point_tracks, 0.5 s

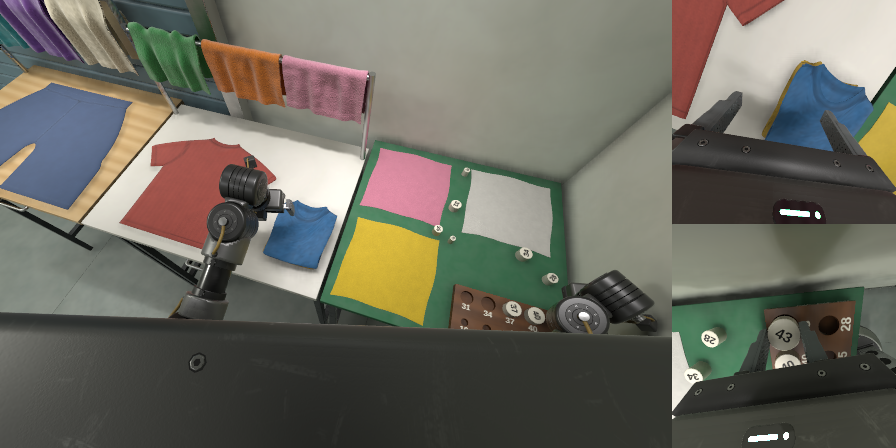R 545 233 685, 23 49 84, -18 87 -46, 42. L -179 -36 769, 1 20 98, 100 3 -2, 110. Base. Camera 1563, 0 -48 -88
0: (588.2, 307.9, 0.584)
1: (560.1, 307.3, 0.699)
2: (564.9, 333.7, 0.671)
10: (255.9, 197.0, 0.651)
11: (292.5, 210.5, 0.768)
12: (244.4, 209.0, 0.770)
base: (0.000, 0.000, 0.000)

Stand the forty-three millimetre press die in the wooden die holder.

0: (584.7, 309.0, 0.592)
1: (557.6, 309.2, 0.706)
2: (561.9, 333.2, 0.680)
